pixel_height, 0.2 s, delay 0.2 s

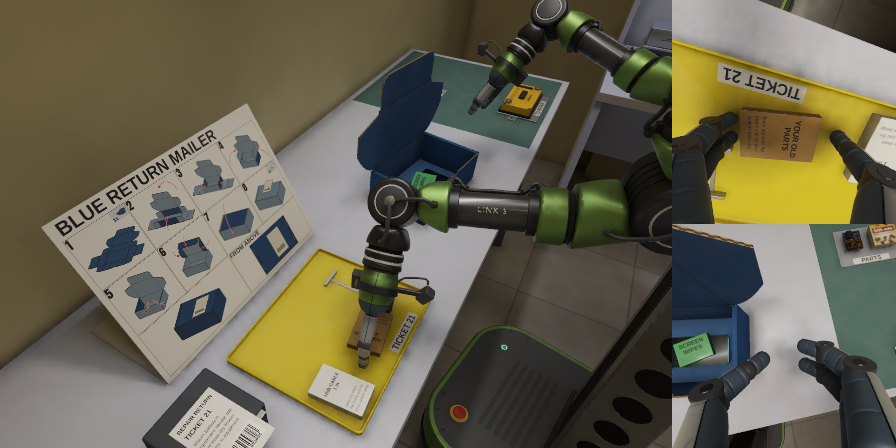R 353 512 1026, -30 91 30, 61 -6 79, 30, tips 0 -24 145, 12 23 146, -12 23 146. L 70 646 459, 0 100 0, -32 0 -95, 102, tips 0 60 146, 12 -58 147, -12 -59 147. Base. Camera 667, 1 66 75, 100 -1 0

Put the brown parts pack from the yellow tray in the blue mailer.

R477104155500500500499t500501500i500500500m500500500 L373329019500500500484t500489500i500511500m500511500 B500500500
